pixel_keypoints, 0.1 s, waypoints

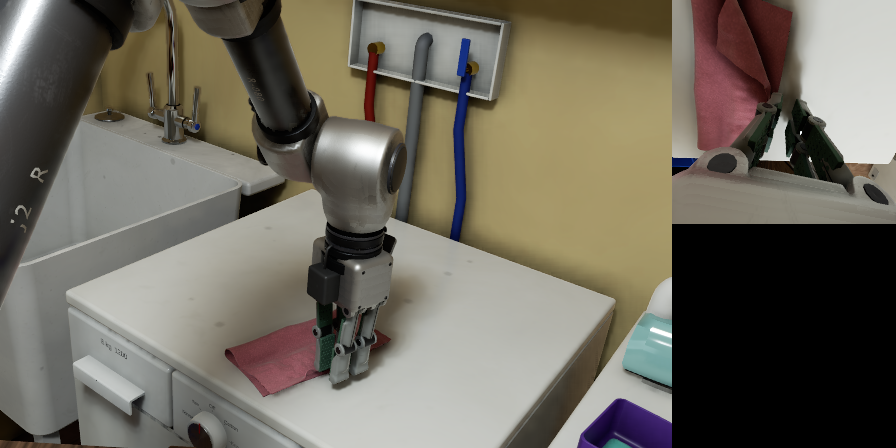R 7 157 831, -8 90 42, 62 37 -69, 16. Camera 524, 8 -90 -42

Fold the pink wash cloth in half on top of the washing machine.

R525523467495641485536687452
